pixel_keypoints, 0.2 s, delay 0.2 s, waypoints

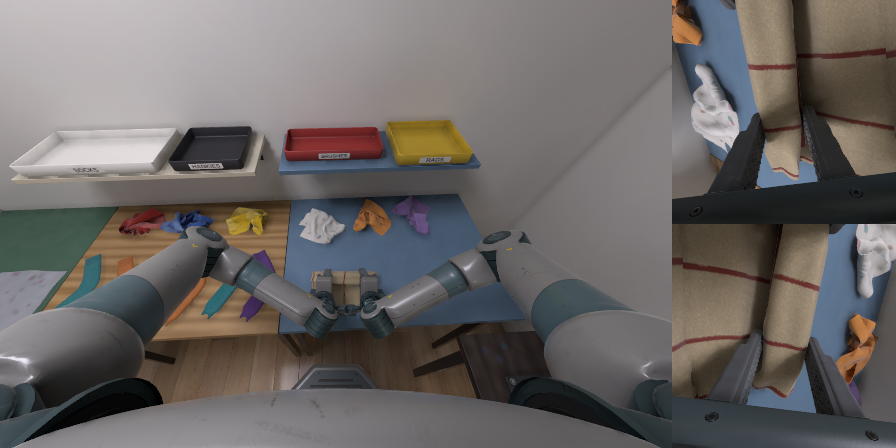R 96 199 826, -3 -17 99, -1 -99 -17, 46. L -30 199 828, 3 -17 99, 0 99 17, 41. Base. Head 0 52. Camera 807, 0 -62 -79

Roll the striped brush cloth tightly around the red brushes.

R530609500525591499525570494 L488609500491589499491571495 B499499500 E500500
